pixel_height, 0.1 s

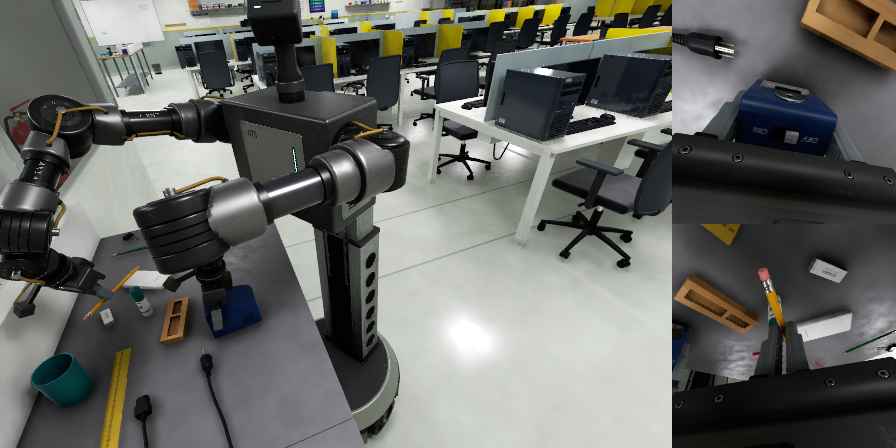R -594 542 535, 8 92 38, -98 0 21, 6. L -342 619 531, -16 98 -8, -42 0 91, 76. Base. Camera 673, -3 57 82, 100 6 0

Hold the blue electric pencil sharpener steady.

R107300132499531500494 L215311054500500500489 B500500500
